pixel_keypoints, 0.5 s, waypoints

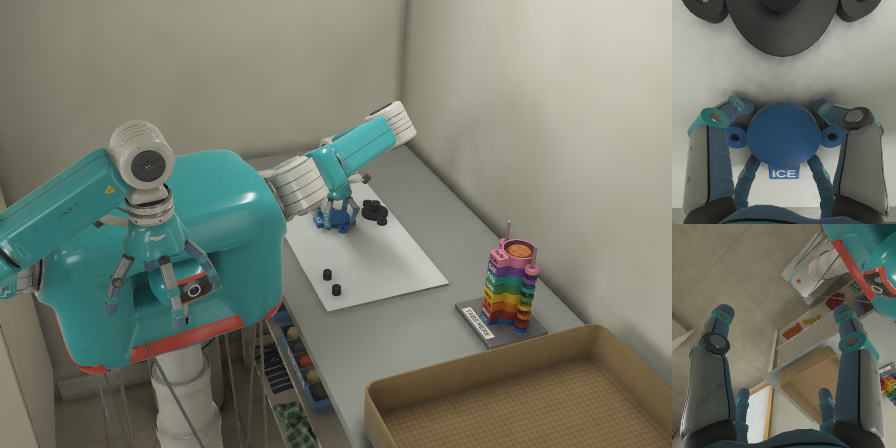R -240 94 990, 0 84 54, 88 -25 40, 126, tips 0 -73 123, 72 0 123, 0 72 123, -72 0 123. L 1 -18 1973, 0 84 54, 90 23 -36, 85, tips 0 49 123, 50 0 123, 0 -49 123, -49 0 123. Base. Camera 1925, 0 -84 -54

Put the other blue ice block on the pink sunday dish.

L500432500512493503488484497t500471494i462500491m500538491r537500491 B500500500
